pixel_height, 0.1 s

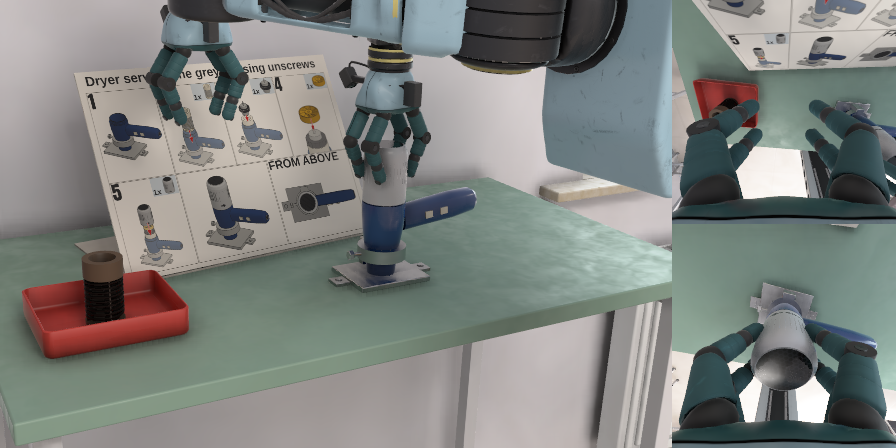R 76 319 1202, 0 100 0, 74 0 67, 40, tips 20 -28 130, 19 29 131, -19 28 130, -19 -28 131. L -172 241 1176, 0 100 0, 83 0 56, 51, tips 19 34 131, 19 -33 131, -19 -33 131, -19 33 131. Base. Camera 477, 1 32 95, 100 -3 0

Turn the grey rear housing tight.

R385167158500570500486t499526490i500458480m500459481r500540481 L197109236500500500499t500500500i500500500m500500500r500500500 B500500500
